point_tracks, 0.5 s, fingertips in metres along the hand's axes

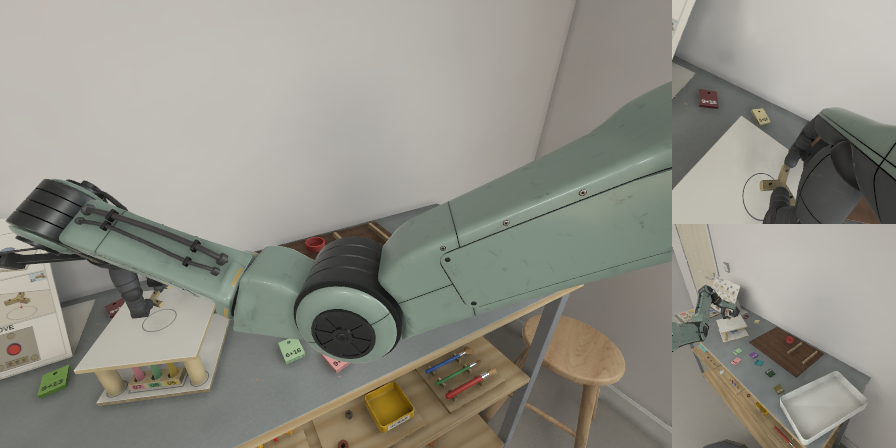R -332 141 558, 5 89 46, -9 -46 89, 16, tips 23 31 129, 23 80 130, 9 53 78, -14 50 69. Base. Camera 500, -5 -89 -46
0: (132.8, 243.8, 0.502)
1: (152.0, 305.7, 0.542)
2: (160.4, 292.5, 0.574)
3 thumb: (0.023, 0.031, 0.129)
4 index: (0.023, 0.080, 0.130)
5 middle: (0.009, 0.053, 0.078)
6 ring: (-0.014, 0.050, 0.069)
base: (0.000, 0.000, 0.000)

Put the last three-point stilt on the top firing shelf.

0: (136.3, 252.3, 0.510)
1: (156.3, 309.9, 0.556)
2: (160.9, 302.2, 0.574)
3 thumb: (0.023, 0.034, 0.128)
4 index: (0.024, 0.076, 0.129)
5 middle: (0.008, 0.053, 0.078)
6 ring: (-0.013, 0.050, 0.069)
